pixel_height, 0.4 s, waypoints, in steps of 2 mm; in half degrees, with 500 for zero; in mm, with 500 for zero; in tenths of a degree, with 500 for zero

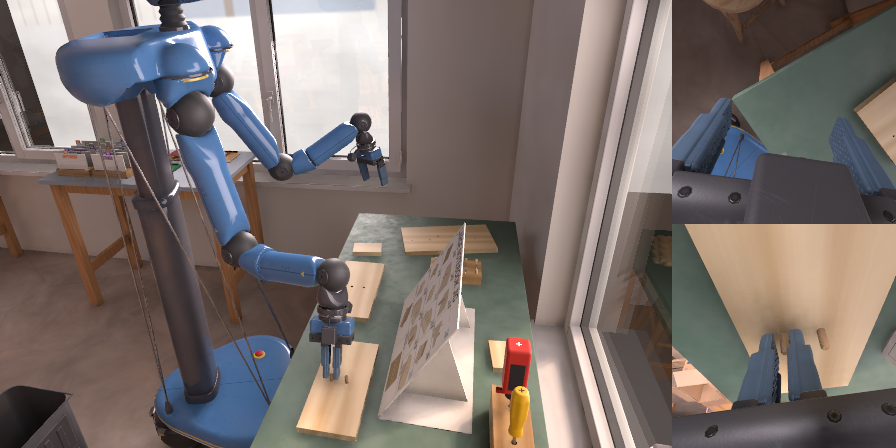R -57 811 848, -7 92 -38, 98 0 -19, 13. L 105 696 1707, 20 98 3, 60 -10 -80, 94. Base. Camera 1648, -3 46 89, 100 6 0

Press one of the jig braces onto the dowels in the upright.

R330370419500500500504 L374179475500501500500 B500500500
